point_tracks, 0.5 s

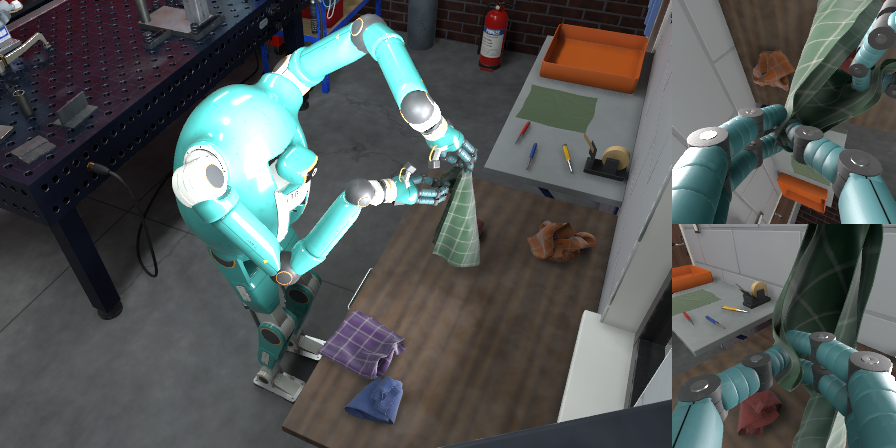R 276 -98 1505, 93 -9 35, 32 65 -69, 0, tips 0 -4 142, 12 7 145, -12 9 145. L 315 -146 1412, 59 45 67, -71 -10 70, 0, tips 0 5 147, 12 -6 148, -12 -6 147. Base. Camera 2078, -4 -71 -70
0: (400.1, 188.6, 1.463)
1: (439.7, 183.0, 1.512)
2: (443.1, 187.7, 1.498)
3: (0.000, -0.004, 0.142)
4: (0.012, 0.007, 0.145)
5: (-0.012, 0.009, 0.145)
10: (440.9, 135.9, 1.332)
11: (460.5, 163.1, 1.419)
12: (467.6, 163.3, 1.405)
13: (0.000, 0.005, 0.147)
14: (0.012, -0.006, 0.148)
15: (-0.012, -0.006, 0.147)
base: (0.000, 0.000, 0.000)

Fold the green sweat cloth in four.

0: (388.8, 176.2, 1.465)
1: (428.0, 177.8, 1.519)
2: (430.8, 182.6, 1.505)
3: (0.000, 0.011, 0.134)
4: (0.012, -0.007, 0.138)
5: (-0.012, -0.005, 0.138)
10: (442.1, 134.1, 1.328)
11: (453.1, 161.5, 1.426)
12: (461.0, 160.8, 1.417)
13: (0.000, -0.009, 0.140)
14: (0.012, 0.007, 0.142)
15: (-0.012, 0.004, 0.143)
